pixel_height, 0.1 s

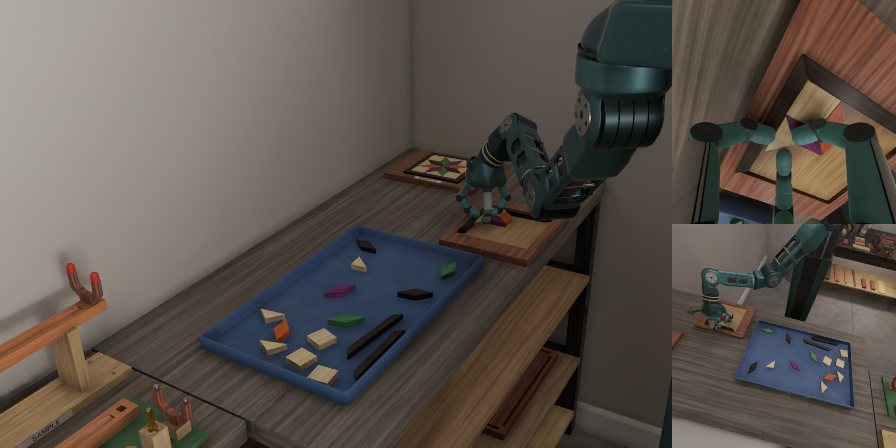R 315 769 1594, 0 100 -1, 83 0 -56, 22, tips 0 -20 136, 16 9 136, -17 10 136. Base. Camera 791, -2 43 90, 100 5 0

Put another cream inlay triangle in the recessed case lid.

R483219021500500500504t500499500i502501500m499501500 B500500500
